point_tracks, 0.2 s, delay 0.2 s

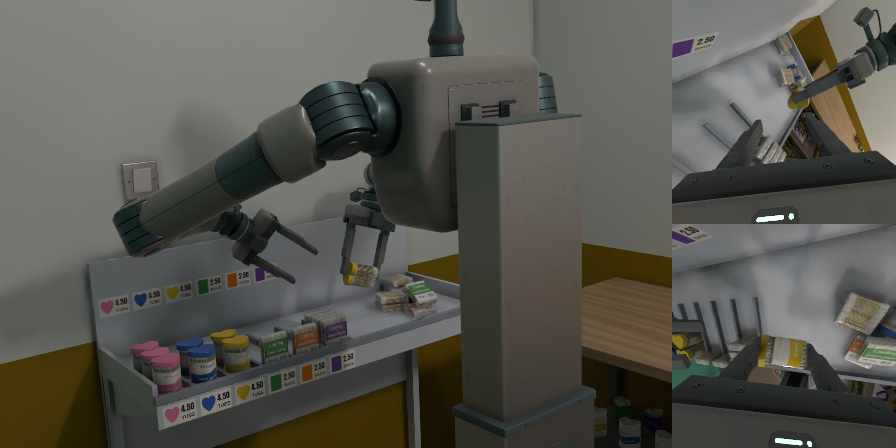R 60 124 1990, -19 98 -2, 89 18 41, 78. L -85 98 1909, 76 48 44, 60 -78 -18, 81. Base. Camera 630, -5 -98 -19
0: (367.6, 225.5, 1.992)
1: (341.7, 268.6, 1.969)
2: (375.4, 274.6, 2.010)
10: (261.2, 240.1, 1.856)
11: (312.7, 247.4, 1.900)
12: (288.2, 278.9, 1.919)
base: (0.000, 0.000, 0.000)

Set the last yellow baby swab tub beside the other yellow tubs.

0: (349.6, 223.7, 1.963)
1: (313.5, 260.3, 1.952)
2: (344.7, 272.5, 1.994)
10: (255.3, 242.5, 1.862)
11: (308.0, 242.7, 1.899)
12: (287.8, 275.0, 1.931)
